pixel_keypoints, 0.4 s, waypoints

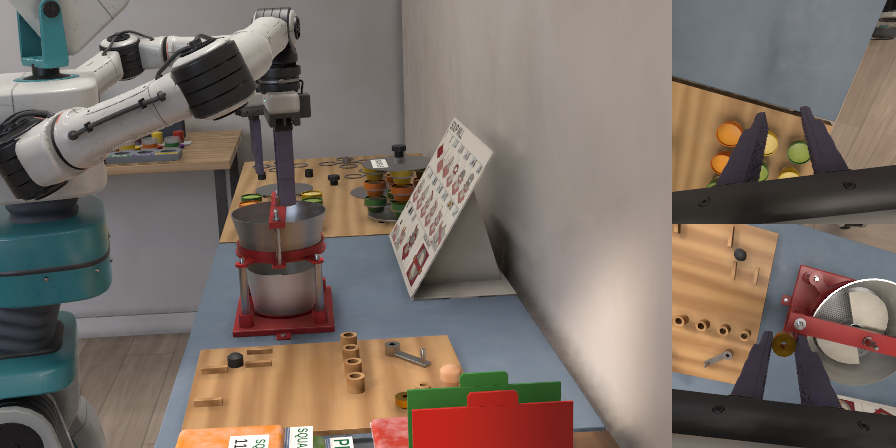R -78 -46 1476, 5 97 25, -14 -24 96, 28. L -142 -124 2030, 5 97 26, -89 16 -43, 40. Base. Camera 571, -4 -97 -26

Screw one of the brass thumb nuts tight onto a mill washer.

R438335511444448521442445502 L430332500421417500447411500 B500500500
